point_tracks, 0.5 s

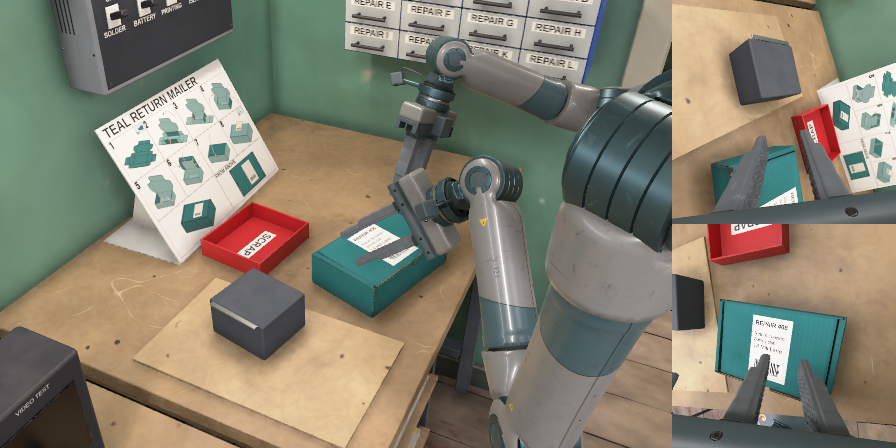R 128 -63 1236, -28 91 30, 62 -6 78, 35. L 35 35 1069, -71 36 60, -48 -88 -4, 40. Base. Camera 794, 2 -83 -56
0: (422.5, 130.0, 1.200)
1: (394.1, 190.3, 1.215)
2: (409.8, 189.7, 1.258)
10: (413.1, 217.7, 0.997)
11: (347.3, 228.3, 1.068)
12: (364.8, 260.2, 1.070)
base: (0.000, 0.000, 0.000)

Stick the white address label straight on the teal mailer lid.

0: (425.0, 102.1, 1.235)
1: (396.8, 161.1, 1.248)
2: (413.4, 161.4, 1.295)
10: (413.3, 217.8, 0.996)
11: (347.5, 228.4, 1.067)
12: (365.0, 260.3, 1.070)
